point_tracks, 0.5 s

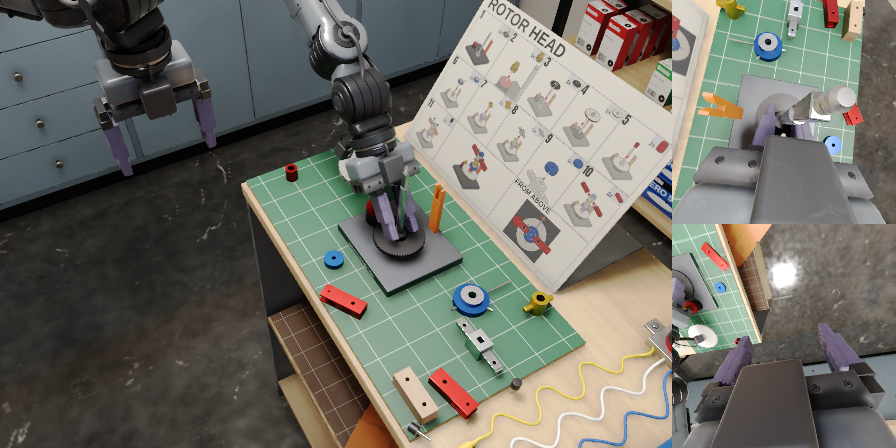R -205 -93 738, 0 66 75, -88 36 -31, 94. L 99 6 938, 30 92 23, -88 36 -31, 25. Base. Camera 1619, 0 -66 -75
0: (141.5, 60.9, 0.648)
1: (210.0, 131.4, 0.756)
2: (119.0, 161.7, 0.721)
10: (376.6, 152.3, 0.911)
11: (386.7, 232.0, 0.931)
12: (411.4, 221.3, 0.945)
base: (0.000, 0.000, 0.000)

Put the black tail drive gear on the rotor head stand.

0: (141.6, 60.9, 0.648)
1: (210.1, 131.4, 0.756)
2: (119.1, 161.7, 0.721)
10: (376.6, 153.8, 0.912)
11: (383.5, 234.6, 0.931)
12: (414.2, 221.3, 0.949)
